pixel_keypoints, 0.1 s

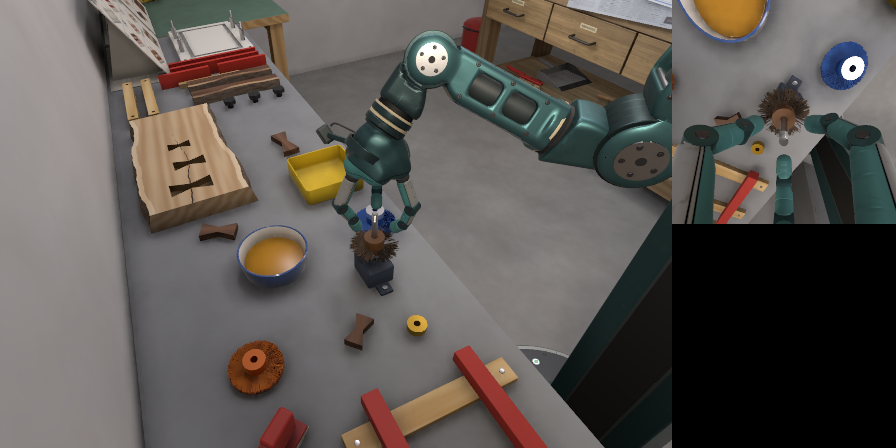R 63 -13 666, 4 73 69, 90 -32 28, 51, tips 0 -34 153, 29 17 152, -29 17 152. Base. Camera 1430, -4 -73 -68

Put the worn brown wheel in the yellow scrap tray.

R541414533522514530555495527t500504499i495497499m505497499
